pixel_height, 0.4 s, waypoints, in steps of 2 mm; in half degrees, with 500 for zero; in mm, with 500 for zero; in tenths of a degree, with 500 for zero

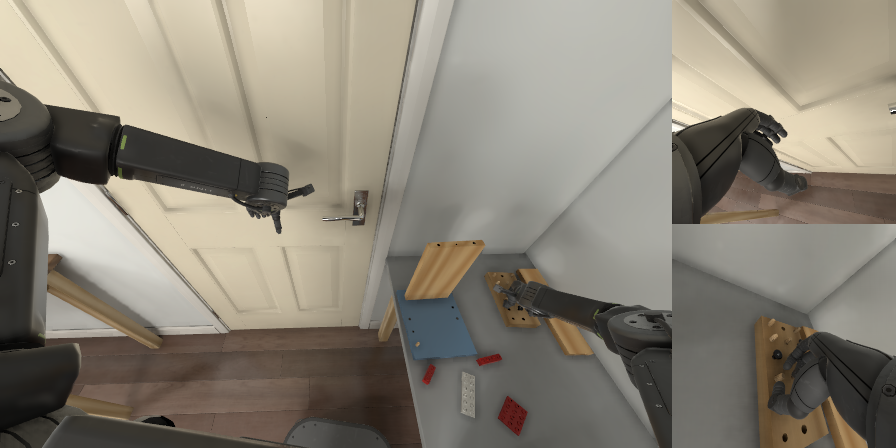R 547 737 353, -1 100 0, 62 1 78, 10, tips 14 23 91, 14 55 92, 5 36 63, -8 34 55, -18 33 50. L -160 441 421, 0 100 0, 56 0 -83, 57, tips 13 -4 105, 18 -74 105, 3 -75 105, -11 -75 102, -24 -76 91. Base. Camera 1532, 0 73 68, 100 0 0

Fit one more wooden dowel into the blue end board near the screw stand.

R504300393500500500501t500500500i500500500m500501499r500500500l500500500 L271220546500499499499t500500500i500499500m500500500r500500500l500499500 B500500500
